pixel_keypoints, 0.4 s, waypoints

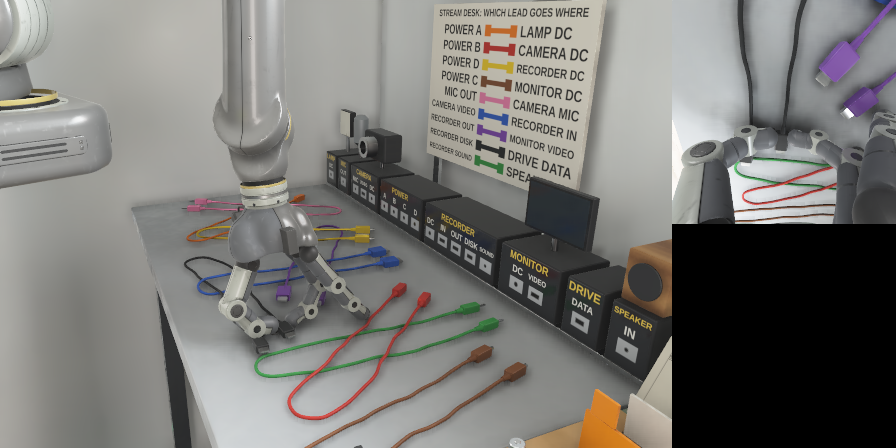R -72 141 799, 11 96 26, 85 -23 48, 11, tips 0 -20 157, 30 116 164, 0 14 159, -30 107 171. Base. Camera 1267, 0 -94 -34

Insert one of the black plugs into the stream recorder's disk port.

R435516496439644498452638491t500510495i500493505m500483491r500502499 B500500500
